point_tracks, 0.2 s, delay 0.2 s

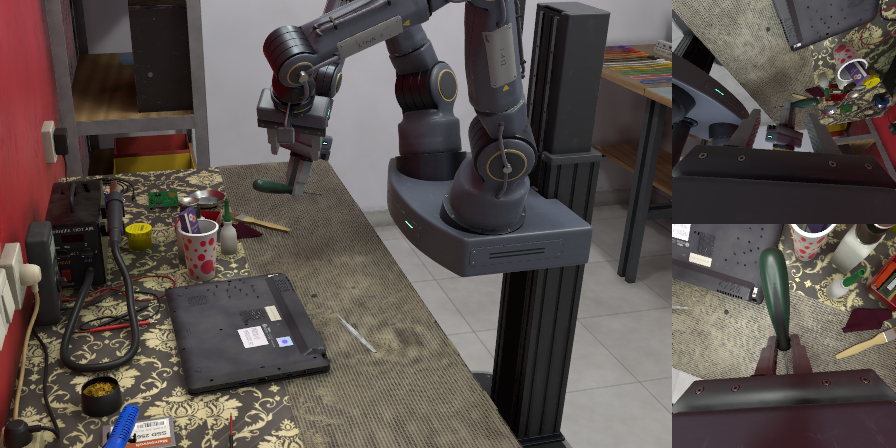R -84 -71 1601, -24 95 18, -63 -29 72, 16. L -69 -128 1366, -1 53 85, -98 -16 9, 60. Base. Camera 747, 1 -91 -41
0: (306.9, 129.2, 1.579)
1: (298.6, 190.1, 1.588)
2: (287.8, 185.3, 1.614)
10: (292.4, 101.6, 1.265)
11: (271.8, 144.7, 1.370)
12: (317.6, 151.8, 1.363)
base: (0.000, 0.000, 0.000)

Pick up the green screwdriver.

0: (289.1, 115.5, 1.579)
1: (283.7, 175.5, 1.564)
2: (274.3, 174.5, 1.572)
10: (276.5, 87.4, 1.300)
11: (247.4, 126.3, 1.400)
12: (292.5, 124.0, 1.416)
